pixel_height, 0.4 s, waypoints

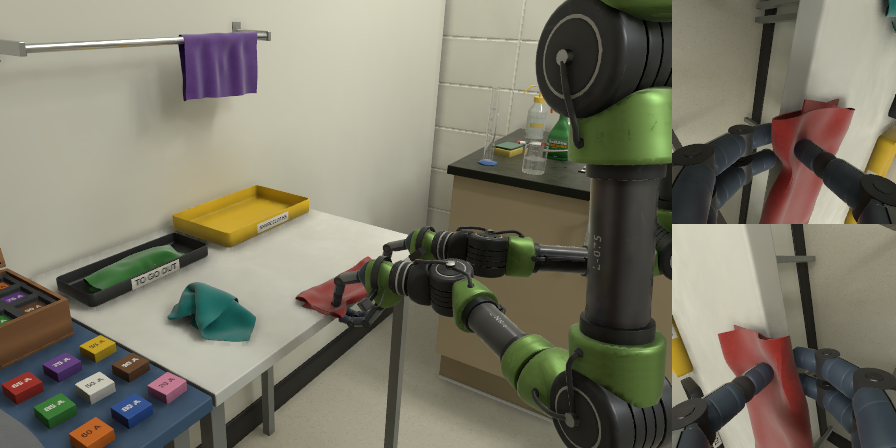R 125 546 1086, -58 71 40, 53 71 -47, 13, tips 0 -17 145, 12 13 146, -12 14 146. L 26 546 940, -58 71 40, -63 -70 33, 12, tips 0 17 145, 12 -13 146, -12 -13 146. Base. Camera 549, 1 37 93, 100 -2 0

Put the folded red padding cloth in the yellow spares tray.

R387271010500500500487t500529485i500478489m500478490 L341304011500500500488t500471485i500522490m500522489 B500500500
